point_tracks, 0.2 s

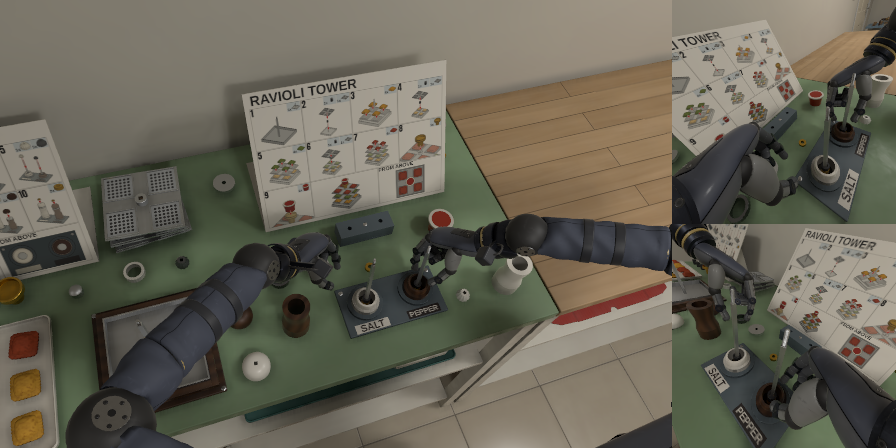R 175 96 1071, -38 72 58, -68 -64 35, 15, tips 15 25 124, 15 69 126, 6 43 73, -10 41 64, -22 40 58. L -7 95 1025, 38 58 72, -29 81 -51, 16, tips 15 -25 124, 15 -69 126, 6 -44 74, -10 -40 66, -22 -39 60. Base. Camera 1015, 7 -52 -85
0: (454.2, 228.3, 1.001)
1: (430.2, 277.8, 1.064)
2: (417.0, 265.7, 1.077)
3: (0.015, 0.025, 0.124)
4: (0.015, 0.069, 0.126)
5: (0.006, 0.043, 0.073)
6: (-0.010, 0.041, 0.064)
7: (-0.022, 0.040, 0.058)
10: (304.9, 237.2, 0.939)
11: (328.7, 281.3, 1.016)
12: (334.2, 265.0, 1.034)
13: (0.015, -0.025, 0.124)
14: (0.015, -0.069, 0.126)
15: (0.006, -0.044, 0.074)
16: (-0.010, -0.040, 0.066)
17: (-0.022, -0.039, 0.060)
base: (0.000, 0.000, 0.000)

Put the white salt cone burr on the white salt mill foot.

0: (463.4, 218.5, 1.000)
1: (438.9, 268.5, 1.064)
2: (425.6, 256.7, 1.076)
4: (0.015, 0.068, 0.126)
5: (0.006, 0.043, 0.074)
6: (-0.010, 0.040, 0.065)
7: (-0.022, 0.039, 0.059)
10: (305.0, 237.2, 0.939)
11: (328.8, 281.2, 1.016)
12: (334.3, 265.1, 1.034)
16: (-0.010, -0.041, 0.065)
17: (-0.021, -0.039, 0.059)
